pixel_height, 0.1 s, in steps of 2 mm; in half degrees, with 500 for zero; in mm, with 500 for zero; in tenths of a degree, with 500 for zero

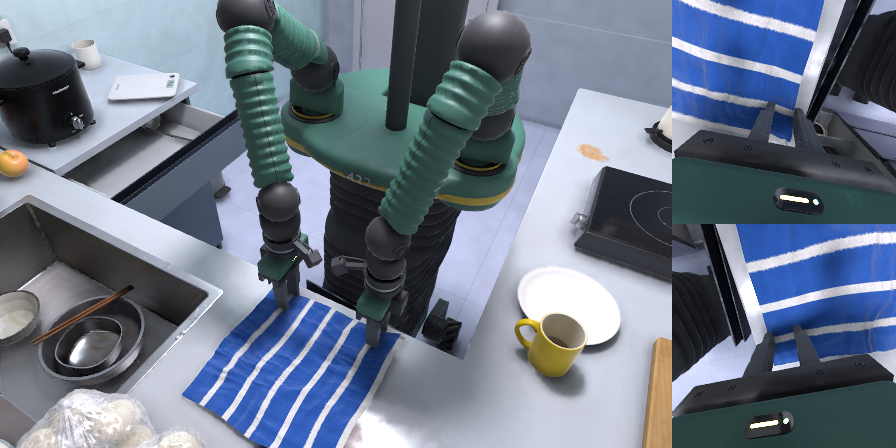R -97 806 639, 0 100 0, -48 0 -88, 30. L 83 806 551, -1 100 0, 48 0 88, 30. Base. Camera 1669, 0 68 73, 100 0 0

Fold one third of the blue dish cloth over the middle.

R287297430500500500491 L376332430500500500492 B500500500
